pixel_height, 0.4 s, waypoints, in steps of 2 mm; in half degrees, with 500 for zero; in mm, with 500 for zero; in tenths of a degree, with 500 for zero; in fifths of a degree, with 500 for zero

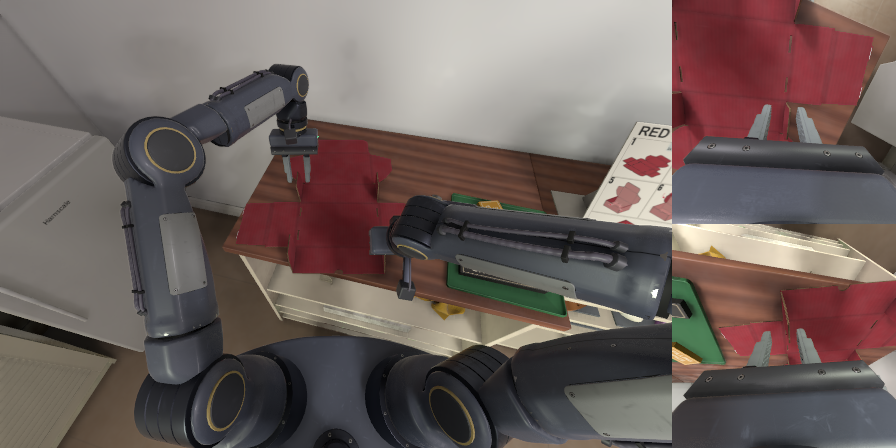R 118 505 290, 0 92 39, -100 0 0, 36. L -99 505 504, 1 97 -25, -100 1 0, 36. Base. Head 0 55. Camera 1405, 0 82 57, 100 0 0

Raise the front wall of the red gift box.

R391249448508500500500 L297169448496500501500
